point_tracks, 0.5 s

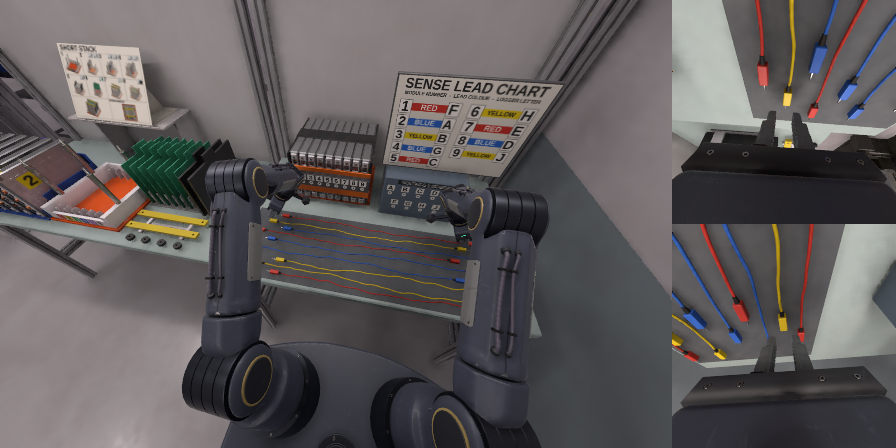R 465 62 809, 48 63 61, 20 -75 63, 22. L -253 -48 900, -47 49 73, -20 75 -63, 22. Base. Camera 718, 0 -64 -77
0: (459.3, 218.8, 0.735)
1: (464.8, 245.0, 0.795)
2: (462.9, 235.6, 0.822)
10: (280.9, 193.6, 0.812)
11: (270.0, 214.8, 0.887)
12: (274.0, 207.2, 0.914)
base: (0.000, 0.000, 0.000)

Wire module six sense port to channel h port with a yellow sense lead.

0: (457.9, 225.7, 0.760)
1: (463.4, 250.8, 0.819)
2: (461.6, 241.5, 0.846)
10: (280.0, 201.1, 0.835)
11: (269.4, 221.2, 0.910)
12: (273.3, 213.6, 0.937)
